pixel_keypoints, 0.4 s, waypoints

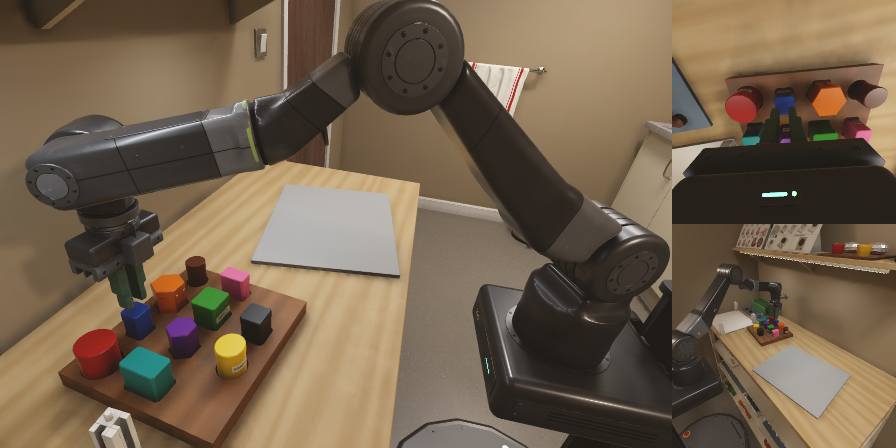R -305 107 553, -7 86 50, 35 -45 83, 13. Camera 497, 8 -86 -50

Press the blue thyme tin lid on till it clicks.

R284455338280605317324557393
